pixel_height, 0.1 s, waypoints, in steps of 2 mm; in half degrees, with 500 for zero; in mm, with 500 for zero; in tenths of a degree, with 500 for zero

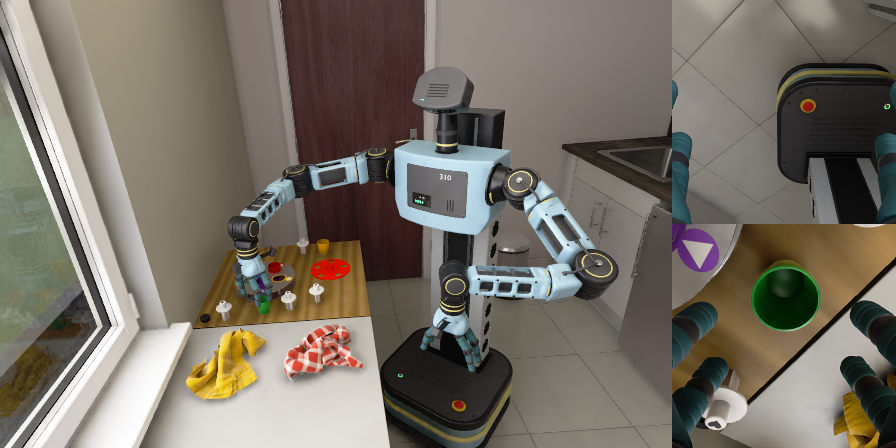R -296 705 1064, 0 100 0, 65 0 -76, 72, tips 19 -44 131, 19 44 131, -19 43 131, -19 -43 131. L 235 774 846, 0 100 0, -76 0 65, 112, tips 19 66 131, 19 -66 131, -19 -66 131, -19 66 131. Base. Camera 1493, -3 42 91, 100 8 0

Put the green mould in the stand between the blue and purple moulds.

R255295390500502500485t500512500i500488500m500488500r500512500 L450351359 B500500500
